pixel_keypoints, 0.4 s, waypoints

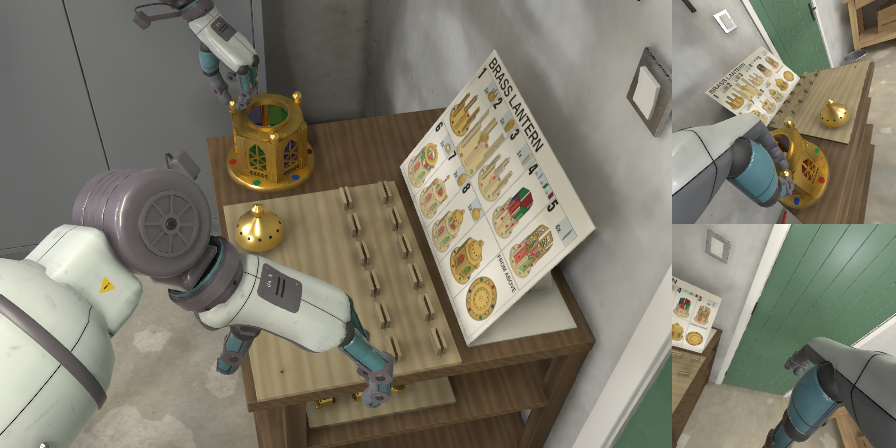R -35 142 779, -2 66 75, 99 11 -7, 119, tips 21 -14 152, 30 130 154, 6 130 155. L -191 -232 1485, -2 66 75, -90 -34 28, 3, tips 21 -42 153, 24 -74 155, 9 -56 79. Base. Camera 1109, 2 -66 -75

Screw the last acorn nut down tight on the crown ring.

R463606500t500500500m500500500 L392233500394309500400315499t502488496i502514496m500500500 B500500500
